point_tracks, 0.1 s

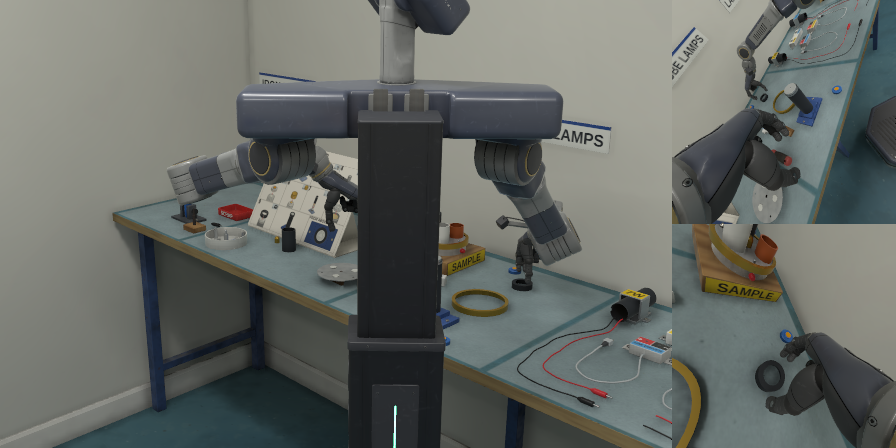R 504 130 2205, 0 95 31, 2 -31 95, 67, tips 15 6 125, 23 88 126, 6 88 125, -10 40 66, -22 39 59. L 25 5 2002, 0 95 31, -100 2 -4, 52, tips 15 -13 124, 24 -81 125, 6 -80 125, -10 -40 66, -21 -39 60. Base. Camera 858, 0 -95 -31
0: (527.5, 229.1, 2.168)
1: (527.3, 277.9, 2.164)
2: (521.0, 265.9, 2.246)
3: (0.015, 0.006, 0.125)
4: (0.023, 0.088, 0.126)
5: (0.006, 0.088, 0.125)
6: (-0.010, 0.040, 0.066)
7: (-0.022, 0.039, 0.059)
10: (345.5, 177.0, 1.965)
11: (330.6, 225.2, 2.001)
12: (360.4, 224.7, 2.004)
13: (0.015, -0.013, 0.124)
14: (0.024, -0.081, 0.125)
15: (0.006, -0.080, 0.125)
16: (-0.010, -0.040, 0.066)
17: (-0.021, -0.039, 0.060)
base: (0.000, 0.000, 0.000)

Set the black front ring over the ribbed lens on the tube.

0: (526.7, 231.2, 2.168)
1: (526.6, 279.9, 2.165)
2: (520.4, 267.8, 2.247)
5: (0.007, 0.087, 0.125)
6: (-0.010, 0.041, 0.066)
7: (-0.021, 0.039, 0.059)
10: (345.4, 177.0, 1.965)
11: (330.5, 225.2, 2.001)
12: (360.2, 224.7, 2.004)
14: (0.024, -0.080, 0.125)
17: (-0.021, -0.039, 0.059)
